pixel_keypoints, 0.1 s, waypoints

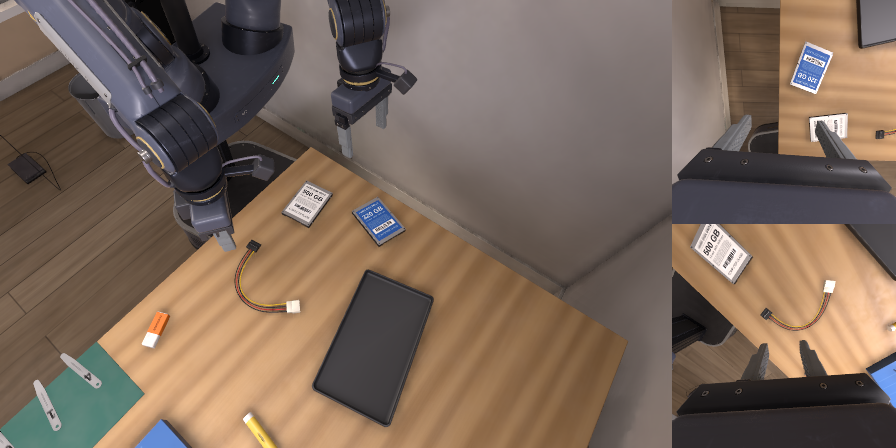R -183 12 627, 0 52 86, 28 82 -49, 44. L 56 -172 737, 11 59 80, -67 64 -38, 92. Camera 690, 0 -52 -86

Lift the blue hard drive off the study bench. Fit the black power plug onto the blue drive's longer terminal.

R380448565391489550406528559 L525322519510423514549379508
